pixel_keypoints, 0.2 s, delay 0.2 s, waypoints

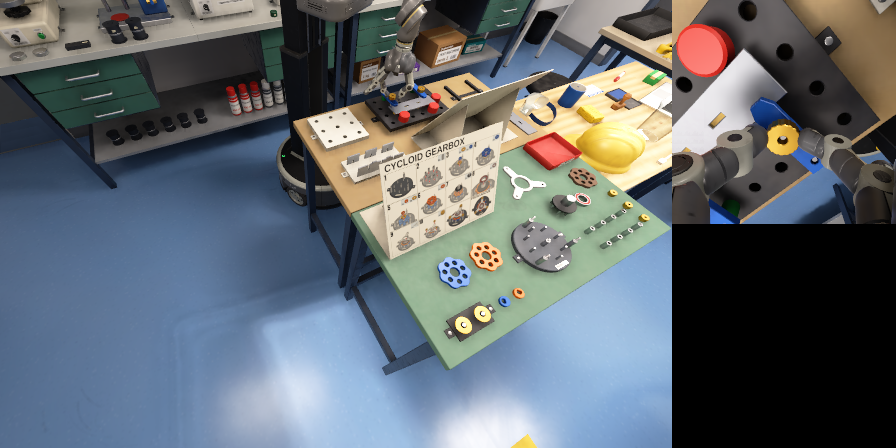R 236 -542 1163, -4 54 84, -94 -30 15, 25, tips 0 -26 175, 30 107 171, 0 22 178, -30 95 176. Base. Camera 1588, 4 -54 -84

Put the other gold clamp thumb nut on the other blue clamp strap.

R562260503559307501553302504t500514495i500502499m500478491r500500499 B500500500
